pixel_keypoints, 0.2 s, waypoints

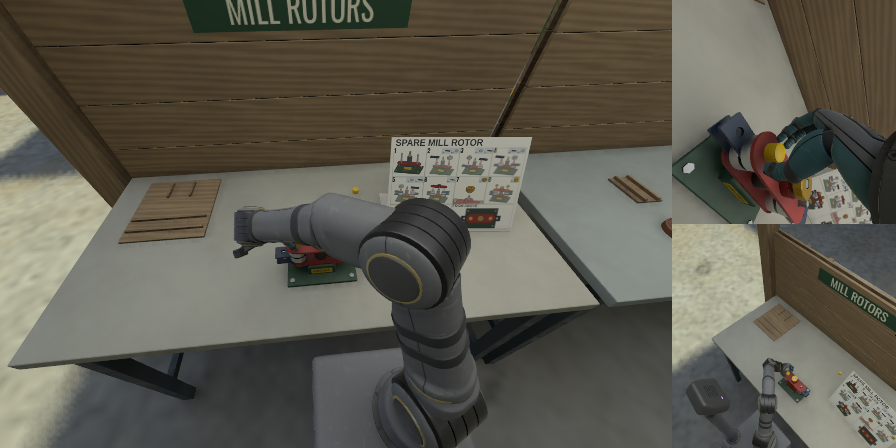R -107 43 676, 36 60 72, -10 -74 67, 33, tips 13 17 105, 18 62 106, 3 62 105. Base. Head -6 49. Camera 669, 0 -66 -75

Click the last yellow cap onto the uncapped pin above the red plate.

R434476491459534488459506496t500498500i500501500m500502500 B500500500 E499500
